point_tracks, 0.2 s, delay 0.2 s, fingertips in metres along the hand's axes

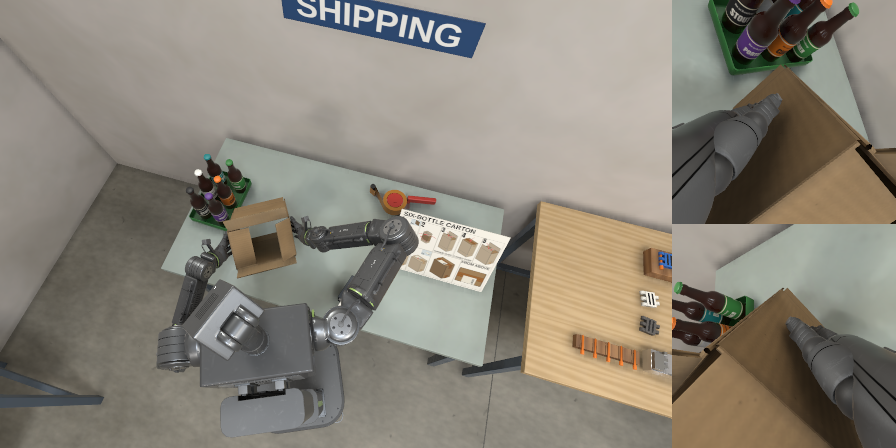R -203 30 1440, -97 13 21, 16 -33 93, 25, tips 47 87 63, 23 121 81, 4 129 86, -14 121 82, -33 103 71. L -342 62 1424, 86 -31 41, 47 18 -86, 26, tips 46 -87 63, 23 -122 80, 4 -128 85, -15 -121 82, -34 -103 71. Base. Camera 2370, 0 -40 -91
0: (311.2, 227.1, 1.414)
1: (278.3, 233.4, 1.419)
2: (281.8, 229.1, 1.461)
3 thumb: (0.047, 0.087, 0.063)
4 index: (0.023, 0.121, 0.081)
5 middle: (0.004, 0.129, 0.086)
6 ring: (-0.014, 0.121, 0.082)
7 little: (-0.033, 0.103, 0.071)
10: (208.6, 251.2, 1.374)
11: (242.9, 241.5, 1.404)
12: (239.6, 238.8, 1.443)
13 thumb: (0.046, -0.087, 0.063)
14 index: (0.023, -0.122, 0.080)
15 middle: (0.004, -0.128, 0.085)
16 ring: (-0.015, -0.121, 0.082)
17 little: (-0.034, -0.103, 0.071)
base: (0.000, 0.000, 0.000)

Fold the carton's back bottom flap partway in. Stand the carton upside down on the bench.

0: (310.3, 227.3, 1.415)
1: (278.0, 233.0, 1.424)
2: (280.2, 230.2, 1.452)
4 index: (0.023, 0.119, 0.083)
5 middle: (0.005, 0.120, 0.094)
6 ring: (-0.015, 0.121, 0.082)
10: (209.1, 251.1, 1.376)
11: (243.3, 241.3, 1.404)
12: (240.3, 238.8, 1.441)
15 middle: (0.005, -0.122, 0.092)
16 ring: (-0.015, -0.119, 0.085)
17 little: (-0.033, -0.104, 0.071)
base: (-0.001, -0.002, 0.008)
